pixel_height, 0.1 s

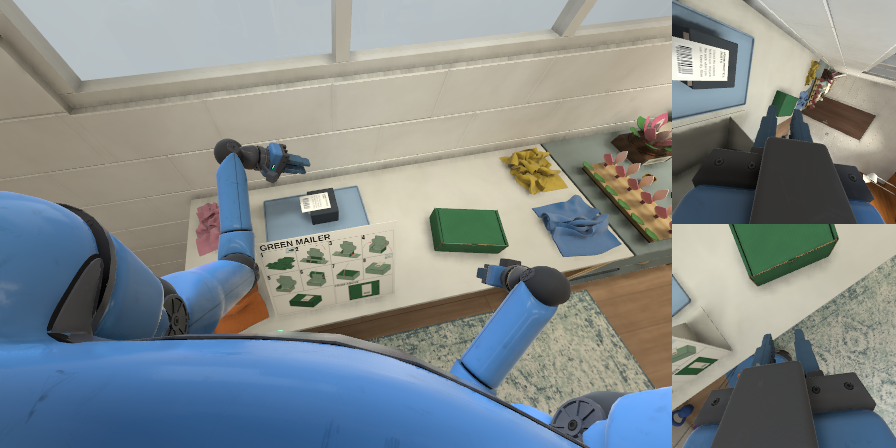R 422 690 239, 10 91 41, 97 0 -23, 30. L -102 617 569, 80 53 29, 50 -85 18, 22. Base. Head 13 60. Camera 930, 0 86 50, 100 0 0

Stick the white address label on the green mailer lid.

R488274239500500500500 L303165313500500500500 B489529495 E499500
